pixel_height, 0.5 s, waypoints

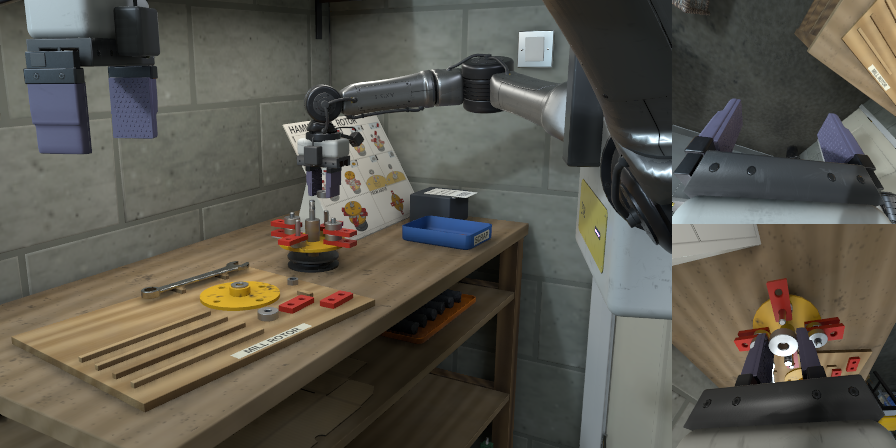R -28 256 1371, 0 100 0, 85 0 -53, 31. L -188 52 553, 0 100 0, 21 0 98, 94. Base. Camera 404, 0 23 97, 100 1 0

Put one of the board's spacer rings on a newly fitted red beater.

R324197130500502500469 L101129352500500500500
